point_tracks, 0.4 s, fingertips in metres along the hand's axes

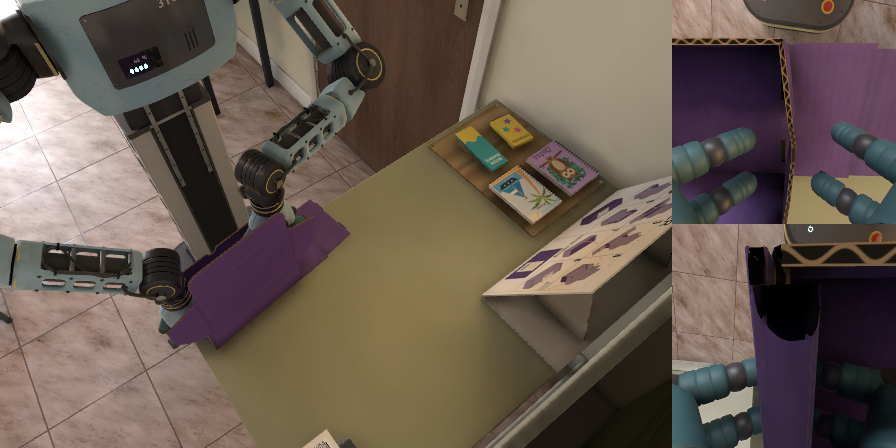R -276 203 1024, 6 55 84, 73 -60 34, 3, tips 19 -10 107, 19 9 106, -19 10 106, -19 -10 107. L -120 48 1053, 4 62 79, 73 -56 40, 51, tips 19 41 121, 19 -26 111, -19 -27 112, -19 28 112. Base. Camera 938, -5 -55 -83
0: (178.4, 299.1, 0.923)
1: (192.4, 328.2, 1.020)
2: (201.9, 320.5, 1.028)
3 thumb: (0.019, -0.010, 0.107)
4 index: (0.019, 0.009, 0.106)
5 middle: (-0.019, 0.010, 0.106)
6 ring: (-0.019, -0.010, 0.107)
10: (268.2, 209.4, 0.958)
11: (290.0, 236.8, 1.067)
12: (263.2, 256.6, 1.039)
13 thumb: (0.019, 0.041, 0.121)
14 index: (0.019, -0.026, 0.111)
15 middle: (-0.019, -0.027, 0.112)
16 ring: (-0.019, 0.028, 0.112)
base: (0.000, 0.000, 0.000)

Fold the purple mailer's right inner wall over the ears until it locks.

0: (183.7, 299.9, 0.922)
1: (196.9, 328.0, 1.019)
2: (205.7, 322.2, 1.025)
3 thumb: (0.019, -0.002, 0.101)
4 index: (0.019, -0.003, 0.095)
5 middle: (-0.019, -0.004, 0.095)
6 ring: (-0.019, 0.003, 0.096)
10: (332.0, 185.9, 0.969)
11: (330.7, 224.4, 1.069)
12: (308.1, 233.6, 1.036)
13 thumb: (0.019, 0.027, 0.112)
14 index: (0.019, -0.028, 0.112)
15 middle: (-0.019, -0.028, 0.111)
